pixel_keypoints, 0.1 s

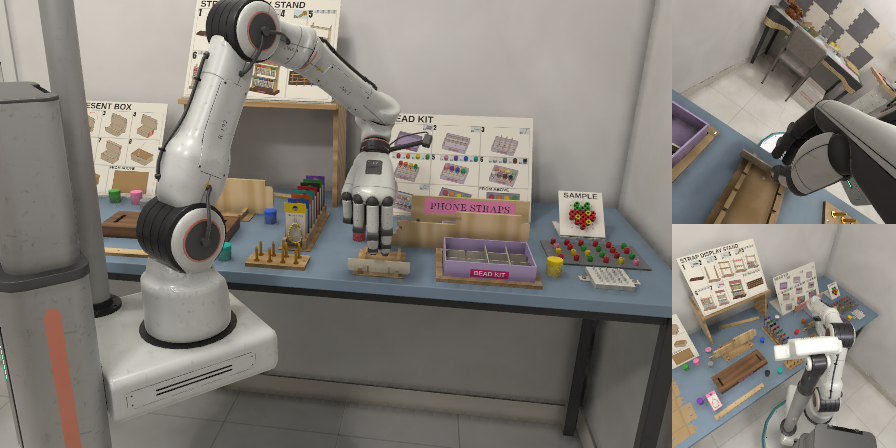R 94 43 1288, 0 94 34, -14 33 -93, 9, tips 22 51 177, 34 81 178, 9 82 178, -14 57 94, -30 55 84. Base. Camera 543, 1 -94 -34

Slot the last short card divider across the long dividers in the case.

R544456503543530505542540500t500500500i500501500m500501500r500500500l500500500 B500500500
